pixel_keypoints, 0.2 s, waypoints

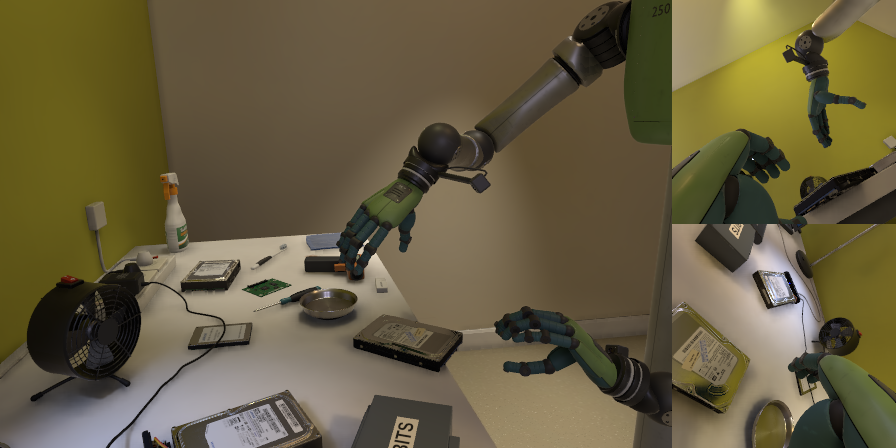R 77 60 802, -21 87 45, -67 20 -71, 96, tips 15 -21 118, 21 115 119, 4 115 120, -13 116 116, -28 113 96. L 258 182 689, -95 20 23, 25 95 20, 50, tips 15 -14 124, 21 -79 125, 3 -79 125, -12 -80 122, -27 -82 109. Camera 373, -4 -97 -24

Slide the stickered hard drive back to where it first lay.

R577470468573550473536579465t500500500i500500500m500500500r500501500l500500500 L780670467693717468685657469t501500499m500500500r500500500l500501500
